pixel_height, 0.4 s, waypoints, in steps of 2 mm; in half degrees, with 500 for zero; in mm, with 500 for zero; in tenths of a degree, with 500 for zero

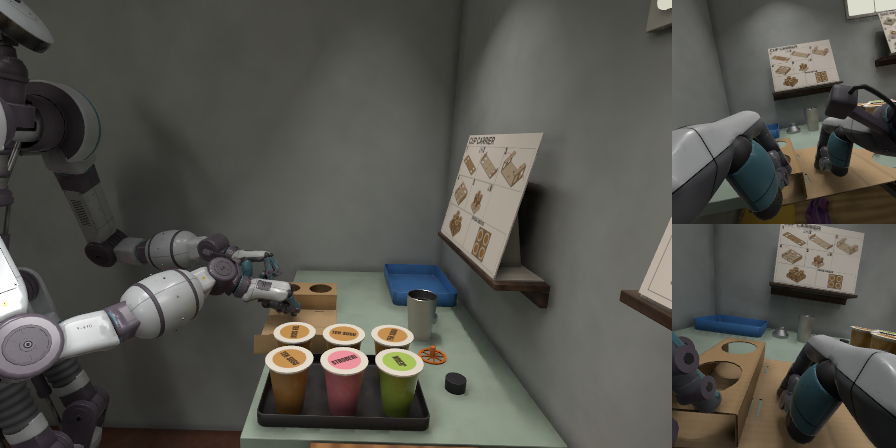R -126 519 1075, 39 84 37, 92 -32 -24, 0, tips 30 54 100, 25 63 155, 8 54 93. L -201 469 1164, 51 76 -40, -85 50 -14, 0, tips 30 -54 100, 26 -61 154, 8 -55 93. Base. Camera 1335, 0 22 98, 100 -2 0

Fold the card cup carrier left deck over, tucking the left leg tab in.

R291317400499501502500t501500500i497512502m500500500 L271284436500500502500t501499500i500501500m500500500 B500500500
